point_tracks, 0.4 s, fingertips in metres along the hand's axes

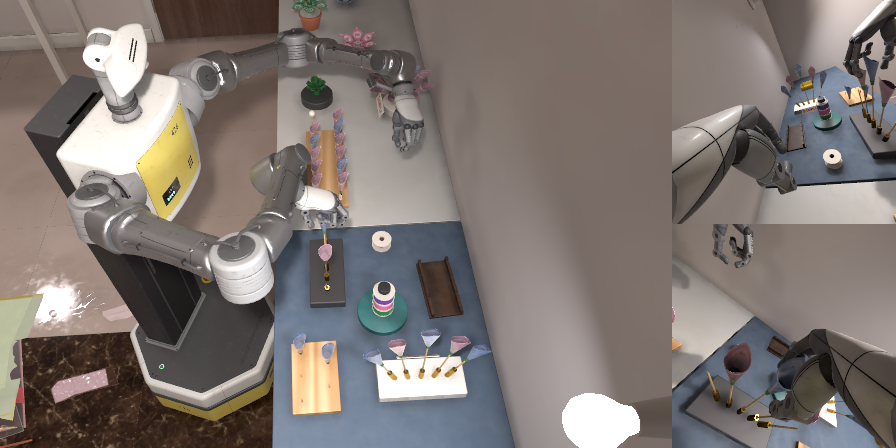R -31 -5 1449, 6 62 78, 100 -6 -2, 47, tips 13 19 134, 26 82 135, 7 82 135, -11 44 70. L 185 -217 1611, -10 82 56, -39 -55 74, 4, tips 17 -36 122, 18 -65 124, 7 -47 80, -11 -44 71. Base. Camera 1397, -3 -61 -79
0: (319.3, 190.1, 1.355)
1: (309.8, 221.8, 1.450)
2: (335.9, 220.1, 1.448)
3 thumb: (0.013, 0.019, 0.134)
4 index: (0.026, 0.082, 0.135)
5 middle: (0.007, 0.082, 0.135)
6 ring: (-0.011, 0.044, 0.070)
10: (406.9, 108.0, 1.543)
11: (397.5, 145.3, 1.619)
12: (401.5, 149.1, 1.602)
13 thumb: (0.017, -0.036, 0.122)
14 index: (0.018, -0.065, 0.124)
15 middle: (0.007, -0.047, 0.080)
16 ring: (-0.011, -0.044, 0.071)
base: (0.000, 0.000, 0.000)

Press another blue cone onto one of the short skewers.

0: (318.7, 183.8, 1.337)
1: (309.2, 216.3, 1.432)
2: (335.4, 214.6, 1.431)
3 thumb: (0.014, 0.019, 0.134)
5 middle: (0.007, 0.083, 0.135)
6 ring: (-0.011, 0.044, 0.071)
10: (406.9, 108.0, 1.543)
11: (397.5, 145.2, 1.619)
12: (401.5, 149.1, 1.602)
